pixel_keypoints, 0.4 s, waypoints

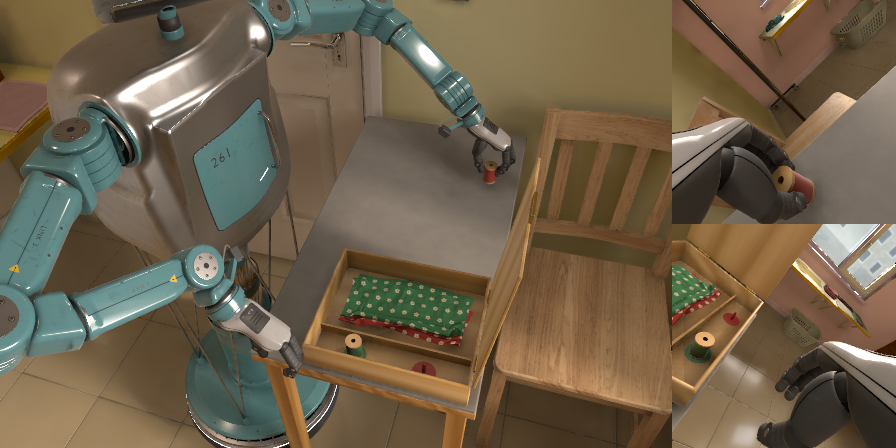R -100 227 985, 8 70 71, 86 32 -40, 40, tips 15 19 125, 21 74 125, 4 75 126. L 373 -133 1410, 8 70 71, -94 -18 28, 24, tips 15 -27 124, 21 -66 125, 4 -67 125. Base. Camera 993, -7 -70 -71

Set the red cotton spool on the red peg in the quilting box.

R428637500427689499454709501t500500500i500500500m500500500 L655344446643407449655410451t501489497i499508498m500503499 B500500500
